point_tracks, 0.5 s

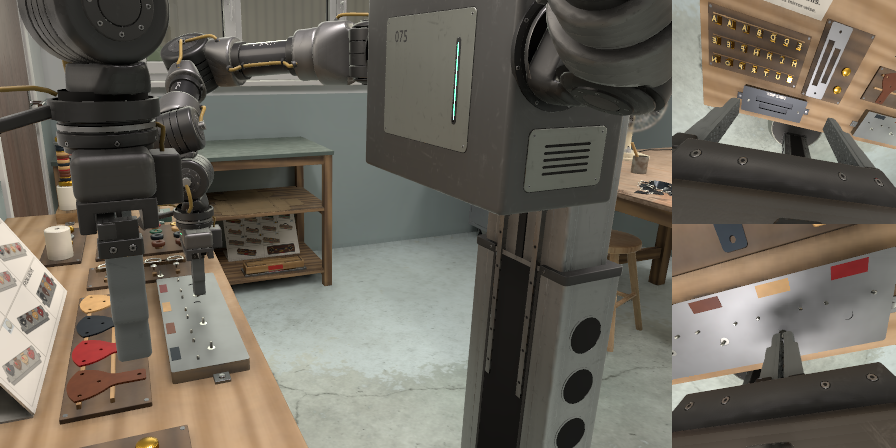R -253 117 1013, -1 96 29, -35 -28 89, 3. L -156 60 411, -1 96 29, -39 -27 88, 110. Base. Camera 450, 1 -96 -29
0: (193.6, 224.1, 0.977)
1: (199.0, 288.5, 1.002)
2: (197.4, 283.8, 1.023)
10: (108.9, 143.1, 0.376)
11: (123.0, 272.5, 0.468)
12: (133.0, 342.9, 0.354)
base: (0.000, 0.000, 0.000)

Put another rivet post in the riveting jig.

0: (194.0, 232.1, 0.982)
1: (199.2, 295.7, 1.008)
2: (197.8, 291.5, 1.026)
10: (109.0, 143.0, 0.376)
11: (123.0, 272.4, 0.468)
12: (133.1, 342.7, 0.354)
